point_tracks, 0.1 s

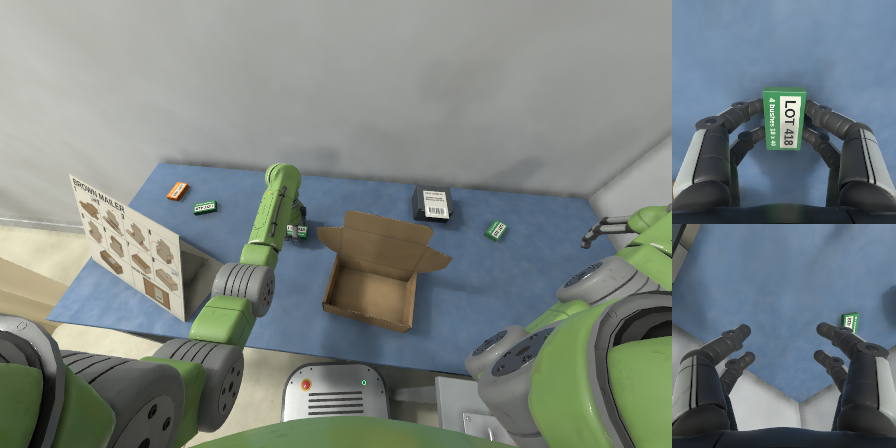R 639 68 590, 0 55 84, -63 -65 43, 73, tips 18 -45 147, 18 44 146, -18 45 147, -18 -45 146. L -140 22 882, 0 56 83, 16 -82 56, 38, tips 18 27 146, 18 -27 146, -18 -27 146, -18 27 146. Base. Head -2 56. Camera 768, 0 -56 -83
0: (666.7, 224.3, 0.490)
1: (633.0, 267.0, 0.570)
2: (589.3, 238.9, 0.610)
3: (0.018, -0.045, 0.147)
4: (0.018, 0.044, 0.146)
5: (-0.018, 0.045, 0.147)
6: (-0.018, -0.045, 0.146)
10: (289.5, 208.3, 0.783)
11: (296.6, 222.6, 0.899)
12: (292.4, 236.5, 0.866)
13: (0.018, 0.027, 0.146)
14: (0.018, -0.027, 0.146)
15: (-0.018, -0.027, 0.146)
16: (-0.018, 0.027, 0.146)
base: (0.000, 0.000, 0.000)
head: (-0.033, 0.978)

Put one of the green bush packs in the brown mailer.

0: (667.0, 224.5, 0.490)
1: (633.2, 267.2, 0.570)
2: (589.4, 239.0, 0.610)
3: (0.018, -0.044, 0.147)
4: (0.018, 0.045, 0.146)
10: (287.0, 197.6, 0.737)
11: (294.1, 215.7, 0.848)
12: (291.0, 226.5, 0.824)
13: (0.018, 0.010, 0.141)
14: (0.018, -0.002, 0.138)
15: (-0.018, -0.002, 0.138)
16: (-0.018, 0.002, 0.138)
